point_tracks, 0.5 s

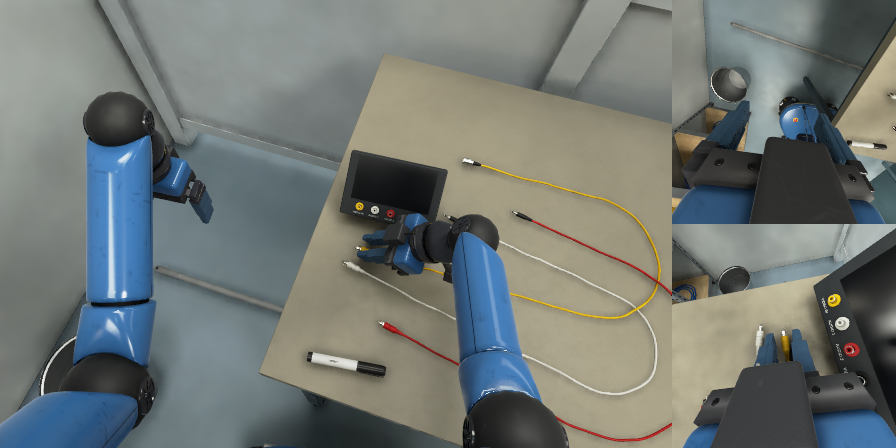R 62 45 917, -66 10 74, 31 -86 39, 24. L -260 -29 802, 1 42 91, 97 20 -11, 94. Camera 875, -1 -42 -91
0: (418.9, 242.5, 0.828)
1: (364.7, 257.5, 0.908)
2: (371.5, 236.6, 0.926)
10: (148.9, 166.7, 0.694)
11: (208.3, 212.5, 0.796)
12: (142.6, 198.4, 0.809)

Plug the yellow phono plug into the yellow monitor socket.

0: (418.5, 243.4, 0.832)
1: (366.4, 252.5, 0.917)
2: (369.5, 243.0, 0.925)
10: (148.9, 167.3, 0.694)
11: (208.3, 213.0, 0.796)
12: (142.6, 199.0, 0.809)
